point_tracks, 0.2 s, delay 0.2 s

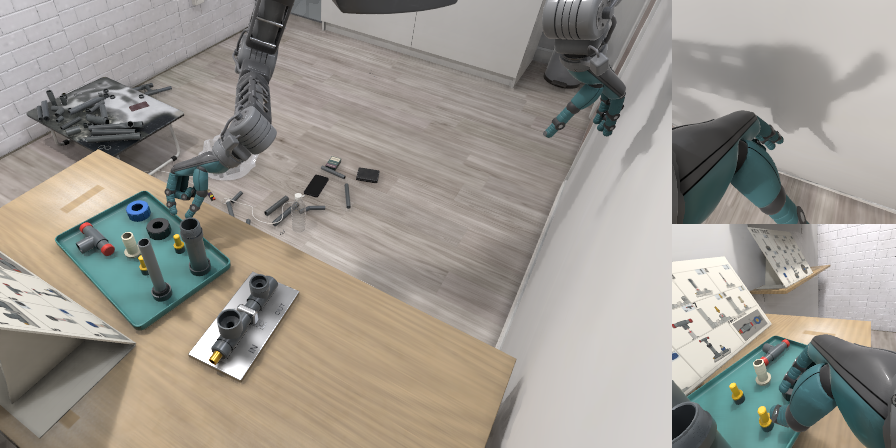R -318 -27 962, -25 96 9, -94 -27 19, 9, tips 15 29 124, 16 63 125, 7 44 74, -10 40 66. L 428 -166 822, -11 69 71, -97 9 -24, 96, tips 15 12 123, 21 -106 124, 4 -106 125, -13 -107 122. Base. Camera 766, 5 -70 -71
0: (193.9, 153.0, 0.951)
1: (187.0, 211.8, 0.959)
2: (174.6, 208.1, 0.965)
3: (0.015, 0.029, 0.124)
4: (0.016, 0.063, 0.125)
5: (0.007, 0.044, 0.074)
6: (-0.010, 0.040, 0.066)
10: (614.8, 65.0, 0.736)
11: (550.0, 130.2, 0.808)
12: (605.5, 127.2, 0.836)
13: (0.015, 0.012, 0.123)
14: (0.021, -0.106, 0.124)
15: (0.004, -0.106, 0.125)
16: (-0.013, -0.107, 0.122)
base: (0.000, 0.000, 0.000)

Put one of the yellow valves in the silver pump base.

0: (193.4, 156.3, 0.951)
1: (187.7, 215.4, 0.959)
2: (173.2, 211.0, 0.966)
3: (0.015, 0.026, 0.125)
4: (0.015, 0.067, 0.126)
5: (0.006, 0.044, 0.074)
10: (614.8, 65.0, 0.736)
11: (550.0, 130.2, 0.808)
12: (605.5, 127.1, 0.836)
